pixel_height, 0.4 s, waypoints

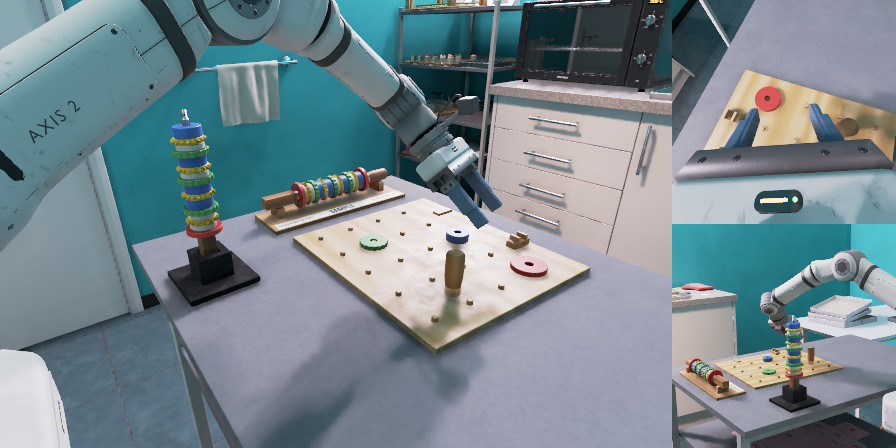R 228 276 632, 59 71 -39, -55 0 -83, 67. Base. Camera 389, -2 42 91, 100 4 0

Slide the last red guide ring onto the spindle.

R525240059500499500500 B500500500
